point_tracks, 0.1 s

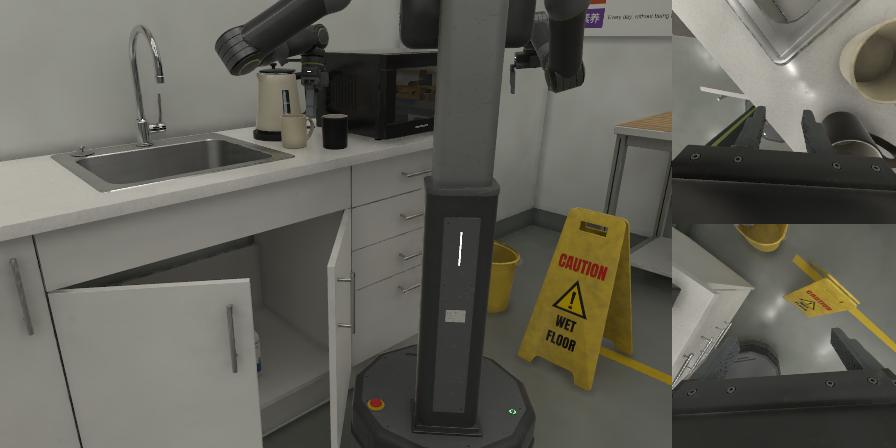R 660 -458 1765, 12 88 45, 98 -4 -17, 110. L -71 -314 1484, -4 99 13, 9 -12 99, 43. Camera 1246, -1 -94 -35
0: (532.4, 50.7, 1.711)
1: (510.4, 89.1, 1.777)
2: (550.7, 85.8, 1.754)
10: (311.7, 69.1, 1.469)
11: (311.6, 113.5, 1.515)
12: (308.5, 111.6, 1.453)

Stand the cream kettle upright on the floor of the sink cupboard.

0: (532.5, 50.7, 1.711)
1: (510.4, 89.1, 1.776)
2: (550.8, 85.8, 1.754)
10: (311.0, 63.0, 1.484)
11: (310.1, 106.3, 1.540)
12: (304.4, 105.9, 1.480)
